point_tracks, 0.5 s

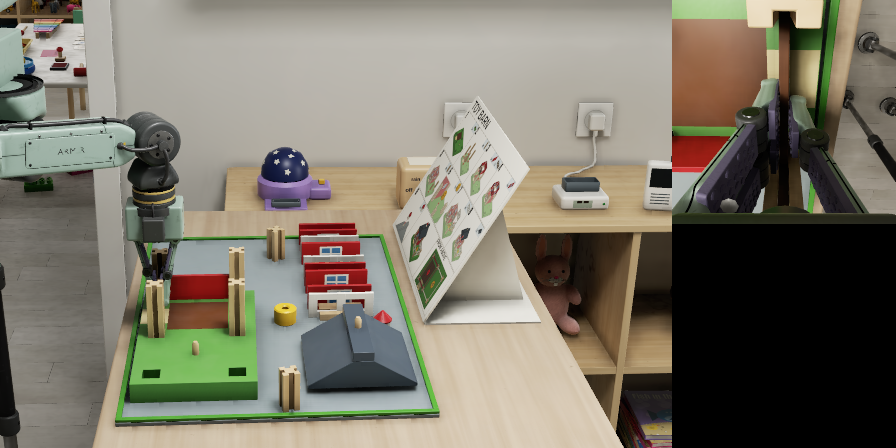R -273 103 1729, -1 93 37, -100 2 -8, 5. Base. Camera 815, 2 -93 -37
0: (154.2, 217.4, 1.685)
1: (166.2, 289.5, 1.730)
2: (149.8, 290.0, 1.728)
base: (0.000, 0.000, 0.000)

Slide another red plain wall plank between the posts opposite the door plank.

0: (154.2, 218.2, 1.686)
1: (170.1, 290.2, 1.731)
2: (145.9, 290.8, 1.728)
